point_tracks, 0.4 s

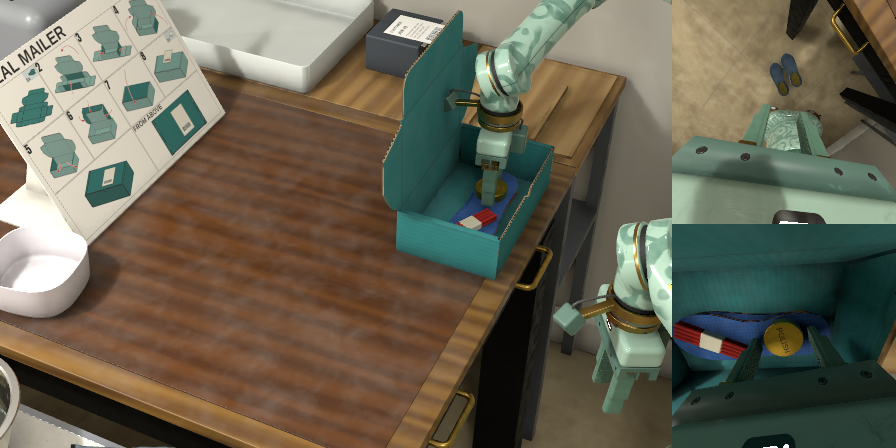R 251 -63 1771, 1 78 63, 28 -61 75, 65. L 325 197 1317, -8 78 62, -7 -63 77, 38. Base. Camera 1101, -1 -78 -63
0: (497.6, 121.3, 1.696)
1: (486.7, 199.1, 1.740)
2: (495.7, 168.7, 1.803)
10: (631.9, 314.8, 1.242)
11: (600.8, 369.7, 1.340)
12: (613.4, 406.0, 1.295)
base: (0.000, 0.000, 0.000)

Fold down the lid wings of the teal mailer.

0: (502.3, 76.8, 1.646)
1: (490.9, 158.1, 1.690)
2: (500.0, 128.3, 1.753)
10: (632.0, 314.8, 1.242)
11: (600.9, 369.7, 1.339)
12: (613.5, 406.1, 1.294)
